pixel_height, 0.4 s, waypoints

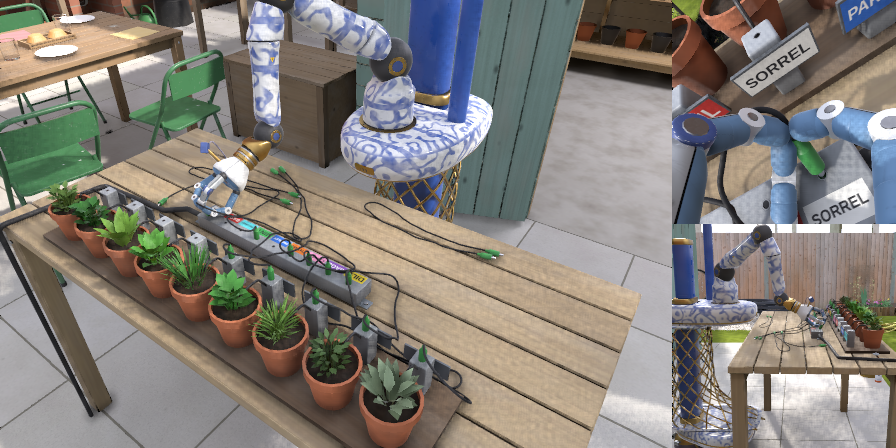R -331 662 987, -62 47 -63, -8 76 64, 2, tips 0 -4 133, 12 6 133, -8 5 133. Base. Camera 736, -1 58 81, 100 1 0

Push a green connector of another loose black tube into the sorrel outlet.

R199207074500500500499t500504497i495497497m505497496 B500500500
